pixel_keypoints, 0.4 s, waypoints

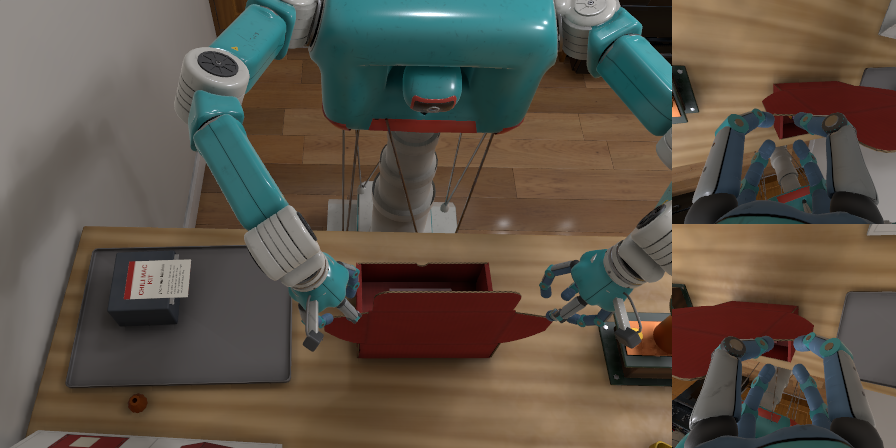R 3 119 897, 31 45 84, -68 -51 53, 34, tips 0 -24 123, 24 0 123, 0 24 123, -24 0 123. L 331 118 895, -32 48 82, -65 52 -56, 34, tips 0 24 123, 23 0 123, 0 -23 123, -24 0 123. Base. Camera 1899, 0 -51 -86

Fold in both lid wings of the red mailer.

R484588562521650554500621551t500504500i495500500m500496500r504500500 L748593557691653553705624548t500496500i495500500m500504500r505500500 B501500500
